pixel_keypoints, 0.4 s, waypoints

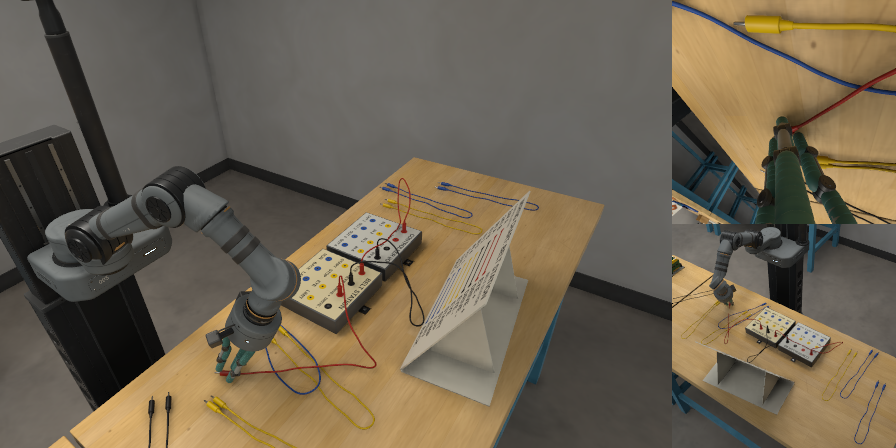R -235 318 1004, -42 73 54, 90 40 16, 24. Base. Camera 832, -5 -83 -56

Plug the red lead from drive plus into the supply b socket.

R410667501388713503397718499 B500500500
